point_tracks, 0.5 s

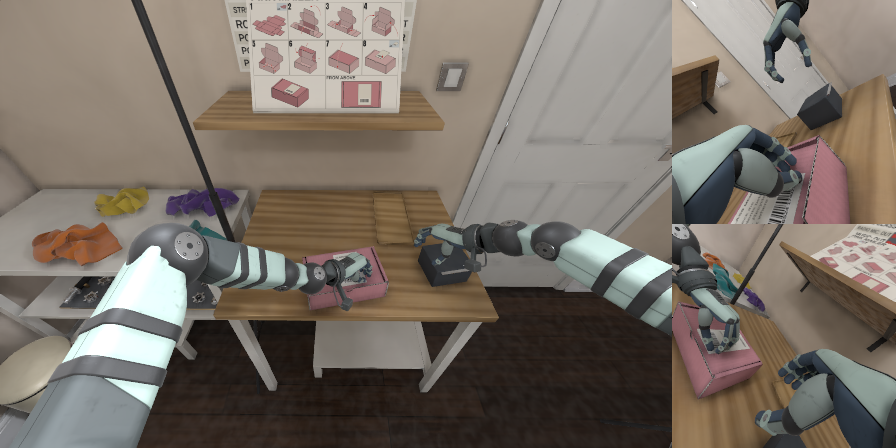R 234 73 662, -29 64 71, -54 -72 43, 49, tips 13 9 105, 18 70 106, 4 70 105, -10 71 102. L 82 146 718, 41 54 74, -59 77 -23, 6, tips 12 -29 105, 18 -48 105, 3 -48 105, -11 -49 103. Base. Head 0 42. Camera 1459, 0 -74 -67
0: (454.6, 221.3, 0.576)
1: (435.2, 261.8, 0.647)
2: (416.8, 241.1, 0.677)
3: (0.013, 0.009, 0.105)
4: (0.018, 0.070, 0.106)
5: (0.004, 0.070, 0.105)
6: (-0.010, 0.071, 0.102)
10: (348.4, 256.1, 0.630)
11: (361.7, 278.9, 0.715)
12: (367.0, 271.3, 0.721)
13: (0.012, -0.029, 0.105)
14: (0.018, -0.048, 0.105)
15: (0.003, -0.048, 0.105)
16: (-0.011, -0.049, 0.103)
base: (0.000, 0.000, 0.000)
head: (0.002, 0.732)

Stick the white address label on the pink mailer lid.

0: (453.7, 221.2, 0.578)
1: (434.7, 261.7, 0.648)
2: (416.1, 240.9, 0.678)
10: (347.1, 251.2, 0.634)
11: (360.5, 274.4, 0.719)
12: (365.6, 267.1, 0.725)
13: (0.013, -0.029, 0.105)
14: (0.017, -0.048, 0.105)
